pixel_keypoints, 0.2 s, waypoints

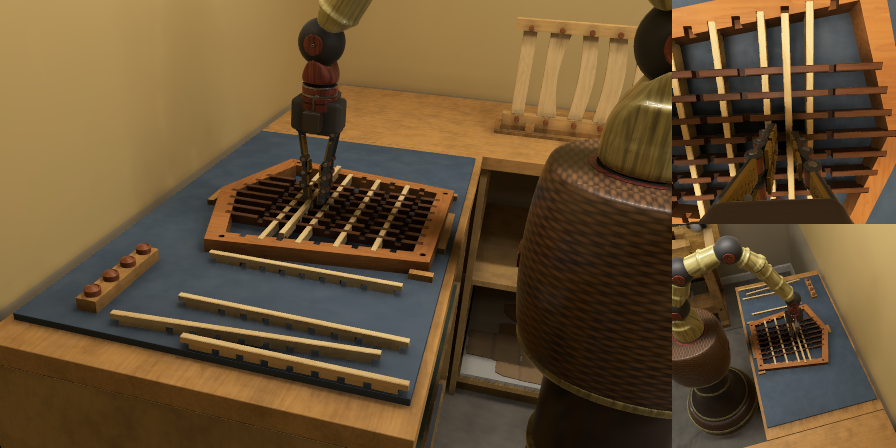R -39 -65 1247, -5 90 43, -96 -17 23, 19. Base. Camera 537, 4 -90 -42

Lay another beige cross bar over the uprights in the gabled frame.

R482359499488451500472448498 B500500500
